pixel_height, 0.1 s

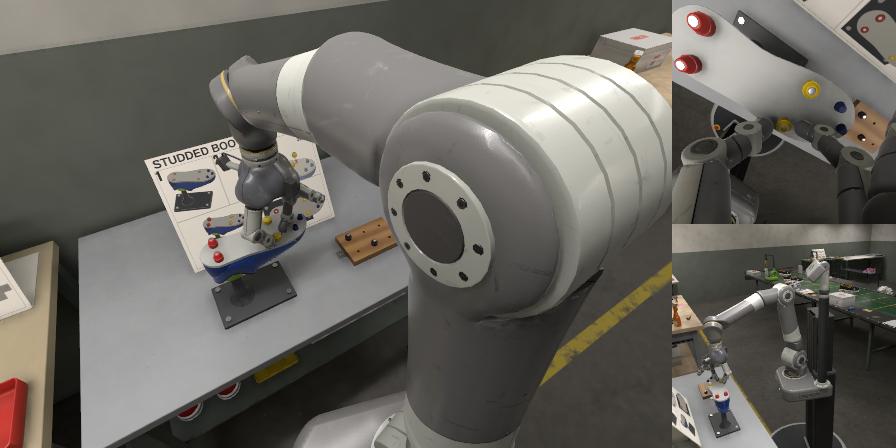R -123 478 445, 0 100 0, 51 0 86, 24, tips 0 -25 176, 30 122 160, 0 22 178, -30 122 159. Base. Head -14 46. Camera 693, 0 72 70, 100 0 0

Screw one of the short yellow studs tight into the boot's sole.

R275230215500453500501t500500500i500504496m500500500r500504497 B500500500
